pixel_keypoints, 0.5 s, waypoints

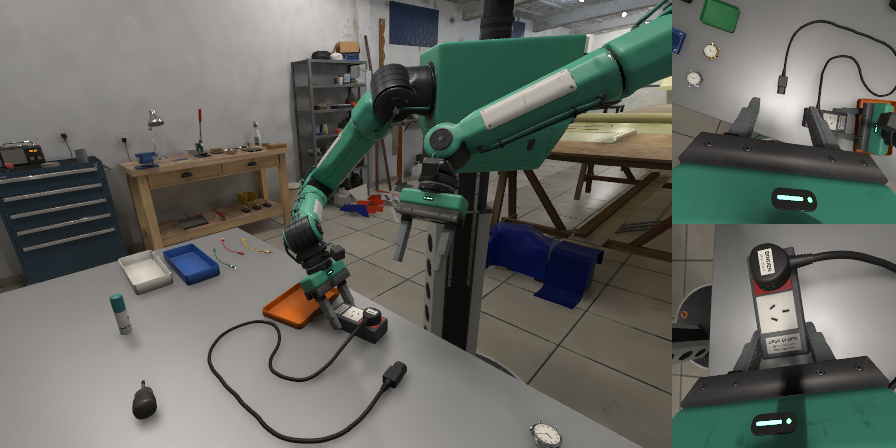R 19 210 779, 45 89 1, -60 31 -73, 55. L 145 63 605, -27 96 -6, -79 -18 59, 63. Camera 481, -5 -94 -34

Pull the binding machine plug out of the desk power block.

R494538427528603425510625429 L597455500
